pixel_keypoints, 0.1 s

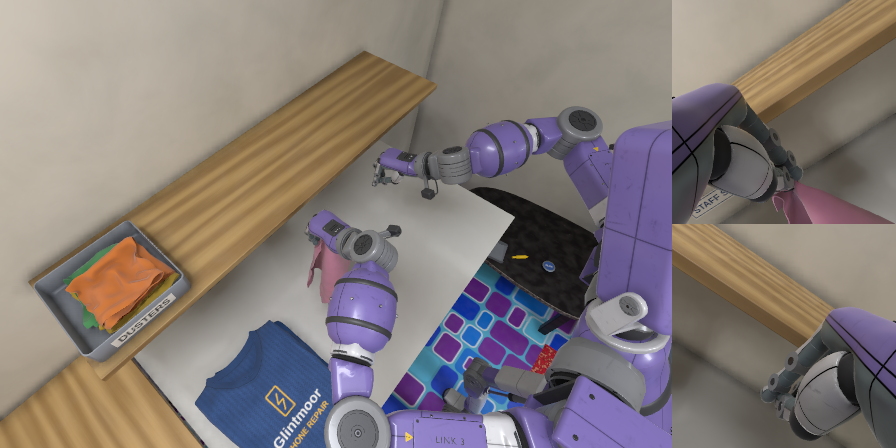R 115 -114 948, -31 38 87, -75 -67 3, 0, tips 14 48 118, 27 50 126, 3 49 125, -13 51 121. L -29 26 856, -21 30 93, 68 73 -8, 0, tips 13 -47 123, 22 -50 126, 1 -52 126, -13 -47 121. Base. Camera 1826, 0 -56 -83

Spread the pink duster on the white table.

Rt495495501i500501501m501500500r500500500 L497492500490519500484510500t509462475i495527485m504515492r500500500 B500500500
